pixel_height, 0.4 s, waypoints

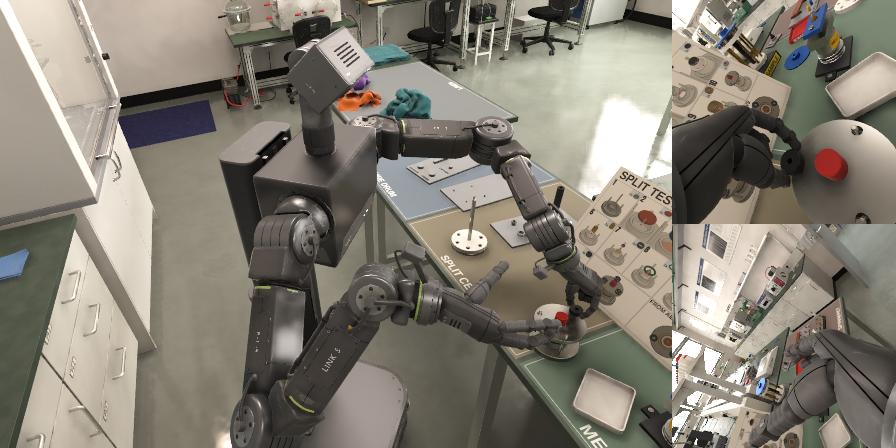R 216 443 404, 91 -5 40, 40 27 -88, 81, tips 13 -10 103, 18 89 104, 3 90 105, -11 90 102, -24 88 86. L 463 758 645, 1 100 0, -88 1 47, 5, tips -2 -27 104, 27 -51 105, 5 -38 58, -8 -35 51, -18 -34 47. Base. Camera 852, -5 60 80, 100 8 0

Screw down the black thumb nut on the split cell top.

R525294409500500500500 L576307094500500500513t512509500i488491500m500500500r500500499l500500500 B500500500
